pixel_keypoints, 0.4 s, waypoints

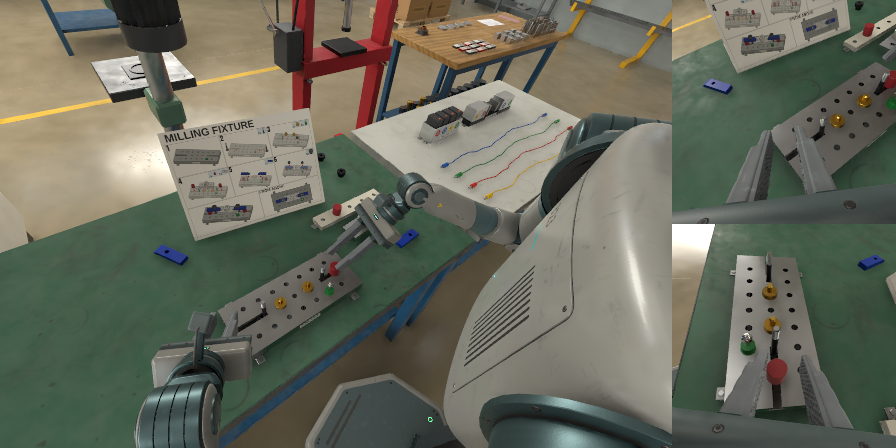R 2 88 804, -71 65 27, -44 -71 56, 40. L -216 184 594, -17 -12 98, 98 -4 17, 28. Camera 1603, 10 -66 -75

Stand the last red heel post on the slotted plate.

R542464560507509571504481580 L330692362371629390341632389
